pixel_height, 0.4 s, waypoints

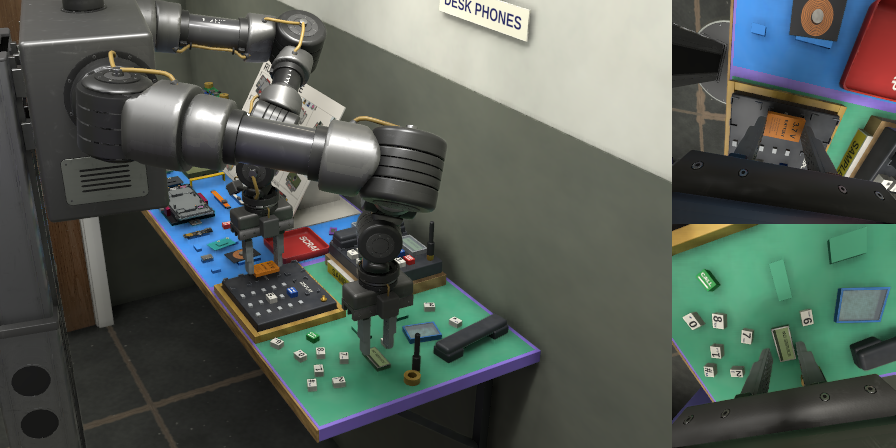R 65 843 1210, 0 100 0, 90 0 44, 34. L -143 821 1448, 0 100 0, 88 0 47, 49. Base. Camera 881, 0 45 89, 100 0 0

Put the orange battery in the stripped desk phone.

R376342038500500500500 L263266051500499500490 B500500500
